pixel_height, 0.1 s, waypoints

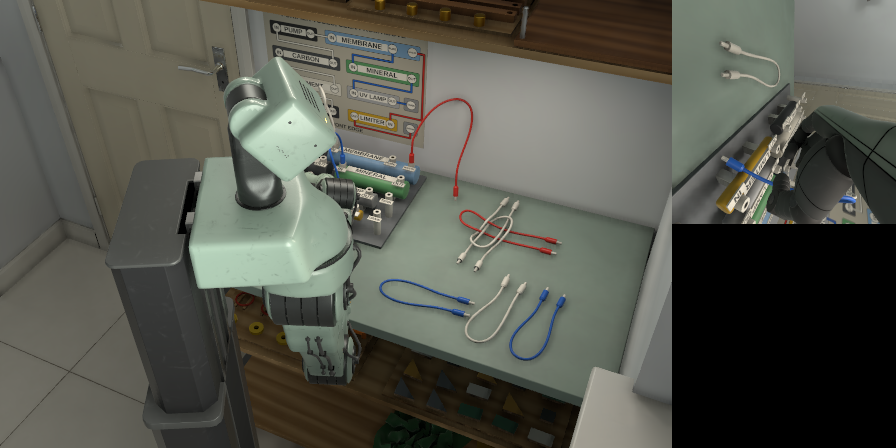R -61 1127 1422, 40 60 69, -90 11 42, 12, tips 23 34 129, 23 79 130, 8 52 90, -13 49 80. Base. Camera 1249, -3 65 76, 100 4 0

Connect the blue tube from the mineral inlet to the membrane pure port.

R333198109500497500501t500500500i500500500m500500500r500500500 B500500500
